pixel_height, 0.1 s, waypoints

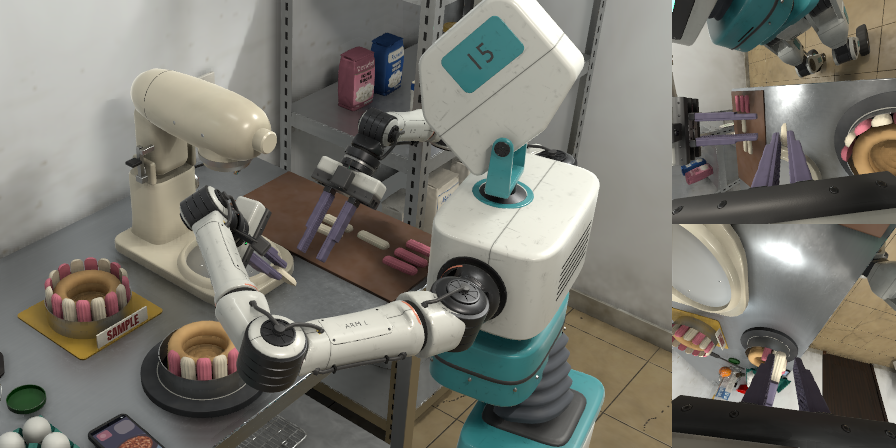R -7 1036 1538, -44 72 -54, 83 9 -56, 32. L -72 1028 1465, 41 76 50, -38 64 -67, 12. Camera 1204, 2 54 84, 100 -3 0

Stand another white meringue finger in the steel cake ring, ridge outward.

R321246160512489502500 L267269176489486494499
